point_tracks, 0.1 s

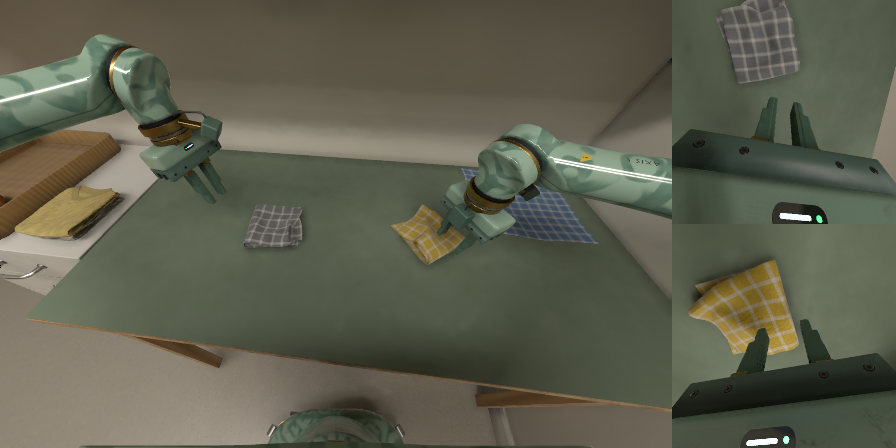R 251 34 486, -3 60 80, 42 73 -54, 43. L -251 -64 461, 15 66 73, -42 71 -56, 19. Base. Head 0 50. Camera 1253, 0 -64 -77
0: (480.9, 200.6, 0.390)
1: (440.8, 227.8, 0.503)
2: (461.0, 250.0, 0.469)
10: (173.7, 136.9, 0.373)
11: (206.1, 198.2, 0.450)
12: (219.9, 186.2, 0.472)
base: (0.000, 0.000, 0.000)
head: (0.000, 0.874)

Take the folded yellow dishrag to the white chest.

0: (479.4, 202.2, 0.394)
1: (440.0, 228.9, 0.506)
2: (460.0, 250.9, 0.473)
10: (173.8, 136.8, 0.373)
11: (206.1, 198.2, 0.450)
12: (220.0, 186.1, 0.472)
